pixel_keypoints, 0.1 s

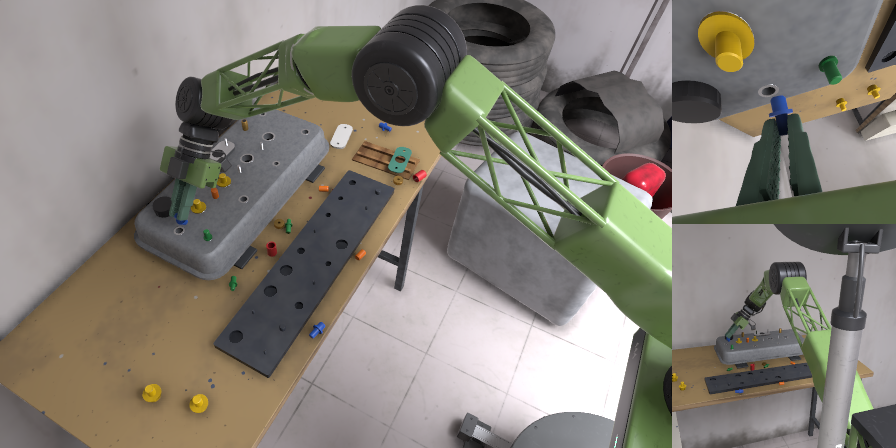R -324 -8 1047, -30 93 22, 86 36 -36, 10. Camera 933, 0 -63 -77

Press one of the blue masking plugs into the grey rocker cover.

R360412525334490497341495501
